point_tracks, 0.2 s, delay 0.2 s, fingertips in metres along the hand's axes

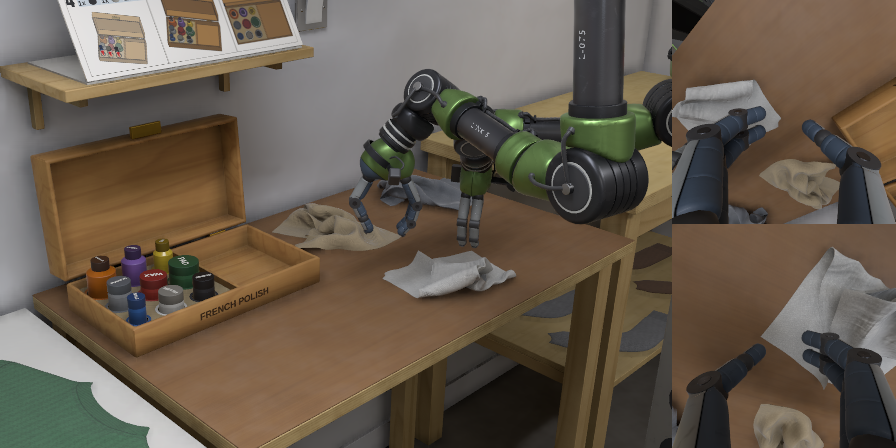R 258 18 1650, -2 92 39, -31 37 -88, 40, tips 0 -29 146, 12 28 146, -12 28 147. L 85 1 1483, -1 92 39, -100 -1 -1, 40, tips 0 29 146, 12 -28 147, -12 -28 147. Base. Camera 1527, 1 -92 -39
0: (475.4, 173.0, 1.603)
1: (473.1, 226.5, 1.676)
2: (467.7, 238.3, 1.623)
3 thumb: (0.000, -0.029, 0.146)
4 index: (0.012, 0.028, 0.146)
5 middle: (-0.012, 0.028, 0.147)
10: (386.6, 157.1, 1.437)
11: (366.9, 223.6, 1.483)
12: (401.7, 223.8, 1.484)
13 thumb: (0.000, 0.029, 0.146)
14 index: (0.012, -0.028, 0.147)
15 middle: (-0.012, -0.028, 0.147)
base: (0.000, 0.000, 0.000)

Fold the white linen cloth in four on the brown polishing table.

0: (474.4, 178.3, 1.606)
1: (472.1, 231.6, 1.679)
2: (466.5, 243.5, 1.626)
3 thumb: (0.000, -0.029, 0.145)
10: (386.7, 157.1, 1.437)
11: (366.9, 223.5, 1.483)
12: (402.0, 223.8, 1.484)
13 thumb: (0.000, 0.030, 0.146)
